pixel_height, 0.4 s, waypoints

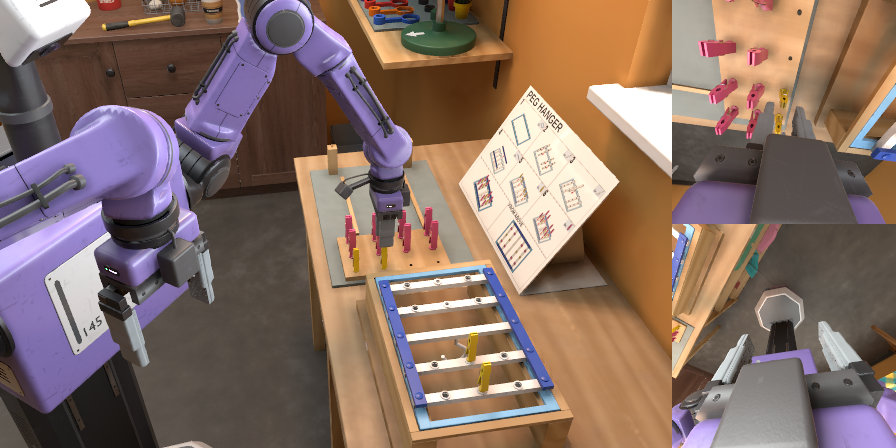R -191 486 477, 0 100 0, -51 0 -86, 94. L 81 801 1016, 0 100 -1, 14 -1 -99, 28. Base. Camera 910, -1 60 80, 100 2 0

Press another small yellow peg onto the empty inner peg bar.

R168319424 L383237102500500500500
